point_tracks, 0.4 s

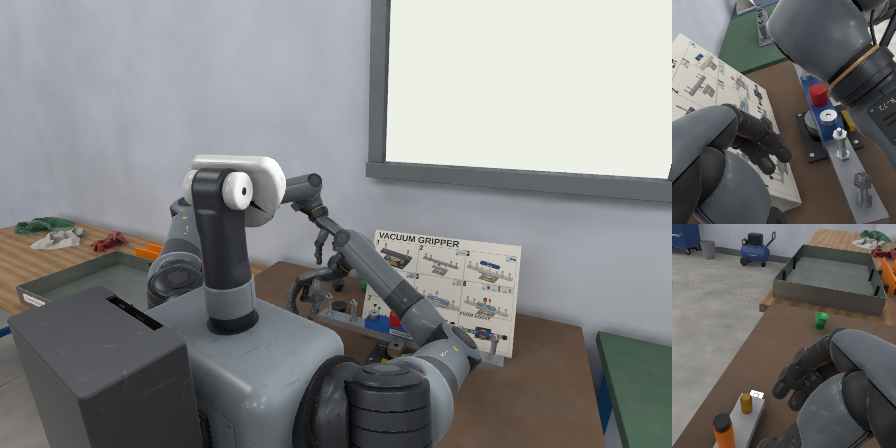R -87 228 943, -25 95 -16, -87 -15 48, 35, tips 17 21 124, 26 73 125, 6 73 125, -13 40 67. L -10 110 1076, -8 100 0, -95 -7 29, 63, tips 17 -7 123, 27 -87 125, 6 -87 124, -13 -40 66. Base. Camera 648, -1 -95 -31
0: (313.4, 265.9, 0.962)
1: (310.3, 313.8, 0.930)
2: (292.8, 308.3, 0.956)
3: (0.017, 0.021, 0.124)
4: (0.026, 0.073, 0.125)
5: (0.006, 0.073, 0.125)
6: (-0.013, 0.040, 0.067)
10: (334.5, 219.8, 1.076)
11: (318.2, 258.8, 1.089)
12: (345.0, 261.7, 1.064)
13: (0.017, -0.007, 0.123)
14: (0.027, -0.087, 0.125)
15: (0.006, -0.087, 0.124)
16: (-0.013, -0.040, 0.066)
base: (0.000, 0.000, 0.000)

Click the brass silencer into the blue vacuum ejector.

0: (290.6, 280.5, 0.993)
1: (290.9, 327.4, 0.963)
2: (272.9, 323.1, 0.983)
6: (-0.013, 0.041, 0.066)
10: (326.2, 216.6, 1.124)
11: (313.3, 255.9, 1.116)
12: (340.4, 255.4, 1.115)
16: (-0.013, -0.041, 0.066)
